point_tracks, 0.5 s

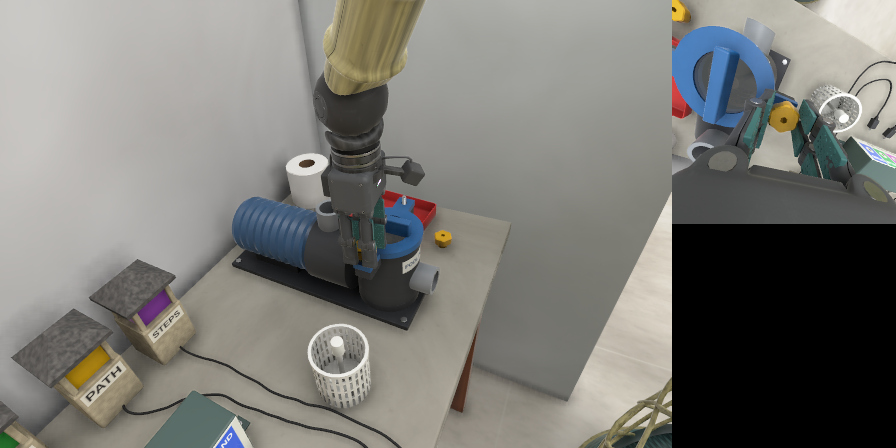R 44 33 606, 12 78 61, -37 61 -70, 33. Base. Camera 596, -11 -78 -62
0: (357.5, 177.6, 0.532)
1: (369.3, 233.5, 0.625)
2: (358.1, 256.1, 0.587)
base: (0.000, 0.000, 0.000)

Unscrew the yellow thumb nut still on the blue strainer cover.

0: (357.2, 177.8, 0.532)
1: (359.6, 241.2, 0.613)
2: (367.9, 247.5, 0.600)
